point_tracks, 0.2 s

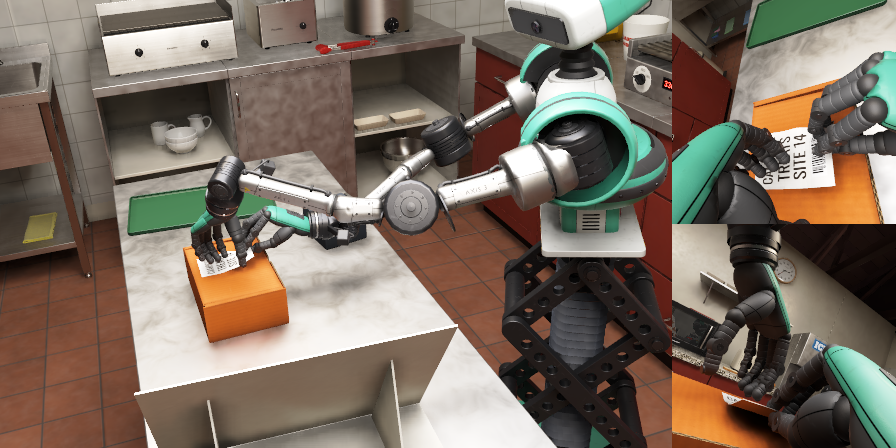R -184 48 1506, -77 63 4, -60 -72 -34, 0, tips 16 41 124, 23 50 125, 4 53 125, -12 49 121, -27 49 109. L -209 66 1451, 23 88 41, 67 17 -72, 57, tips 15 -11 124, 21 -83 125, 4 -83 125, -12 -83 122, -28 -85 109. Base. Camera 842, -6 -88 -47
0: (291.2, 209.5, 1.502)
1: (249.6, 249.5, 1.510)
2: (243.4, 242.7, 1.503)
3: (0.016, 0.041, 0.124)
4: (0.023, 0.050, 0.125)
5: (0.004, 0.053, 0.125)
6: (-0.012, 0.049, 0.121)
7: (-0.027, 0.049, 0.109)
10: (212.6, 202.1, 1.401)
11: (241.5, 259.7, 1.423)
12: (219.6, 252.0, 1.479)
13: (0.015, -0.011, 0.124)
14: (0.021, -0.083, 0.125)
15: (0.004, -0.083, 0.125)
16: (-0.012, -0.083, 0.122)
17: (-0.028, -0.085, 0.109)
base: (0.000, 0.000, 0.000)

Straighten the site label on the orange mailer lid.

0: (291.3, 209.6, 1.502)
1: (249.8, 249.6, 1.509)
2: (243.6, 242.8, 1.502)
3: (0.018, 0.062, 0.115)
4: (0.020, 0.036, 0.120)
5: (0.005, 0.045, 0.121)
6: (-0.012, 0.048, 0.120)
7: (-0.027, 0.049, 0.110)
10: (212.8, 205.7, 1.419)
11: (241.5, 262.6, 1.441)
12: (219.6, 254.9, 1.496)
17: (-0.028, -0.086, 0.109)
